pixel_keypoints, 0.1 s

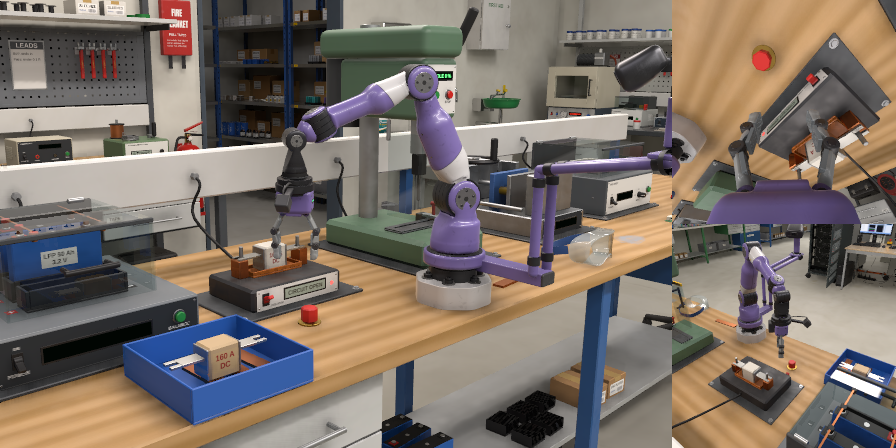R -74 53 1295, 0 97 25, -99 -3 11, 55. Camera 447, 0 -98 -22

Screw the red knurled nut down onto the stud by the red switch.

R464462488485558491444558483
